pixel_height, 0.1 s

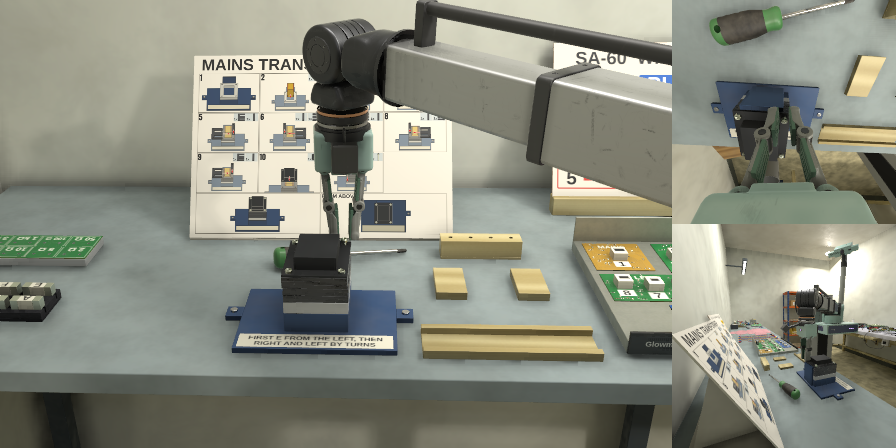R 4 397 869, 0 100 0, 100 0 5, 13. Base. Camera 505, -1 41 91, 100 2 0

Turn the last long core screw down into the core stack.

R343228104500500500500 B500500500
